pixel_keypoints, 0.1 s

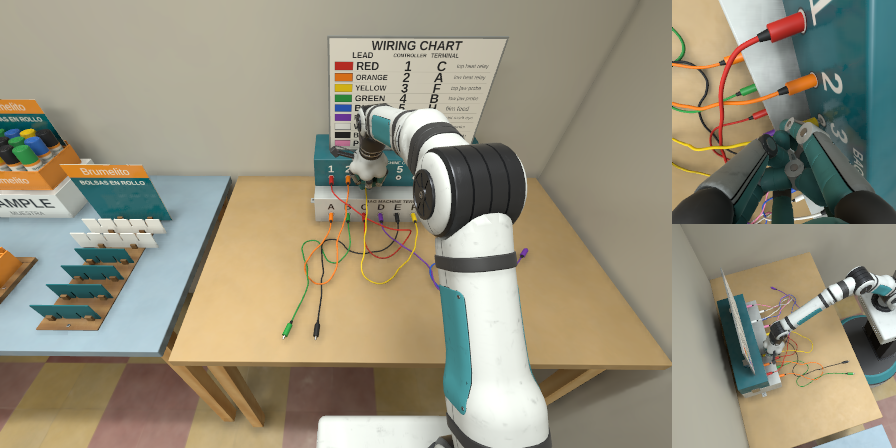R 89 -109 927, 0 50 87, 95 -26 15, 15, tips 0 25 105, 8 -6 149, 3 10 149, 4 -11 125, 23 9 79. Base. Head 0 45. Camera 1557, 0 -71 -71

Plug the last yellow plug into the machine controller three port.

R532403500522446499535441501t500503494i494513495m504486494r508494488l498497513 B500500500
